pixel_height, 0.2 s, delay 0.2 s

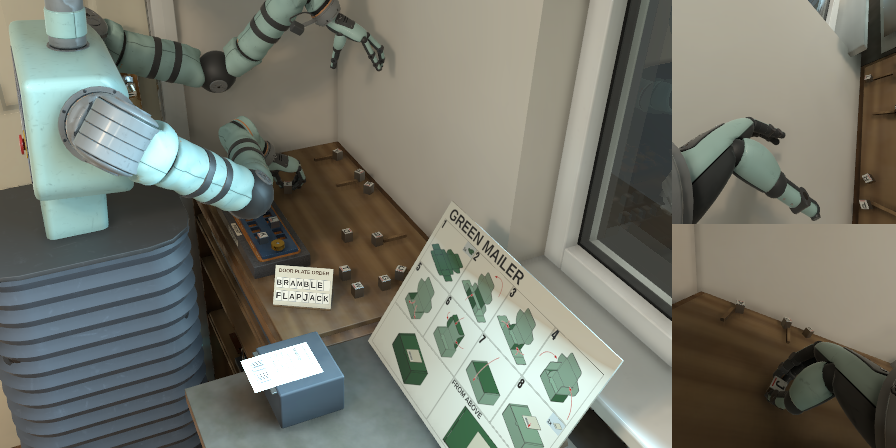R -116 898 1544, -2 94 34, 100 0 5, 14, tips 13 27 104, 20 53 105, 6 53 105. L 41 598 1530, 11 98 18, -97 7 21, 81, tips 12 10 103, 20 -89 104, 5 -89 105. Base. Camera 933, 0 55 84, 100 0 0

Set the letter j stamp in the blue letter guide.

R282175069500476500486t502516495i499492497m500492497 L355064335t500500500i500500500m500499500 B500500500
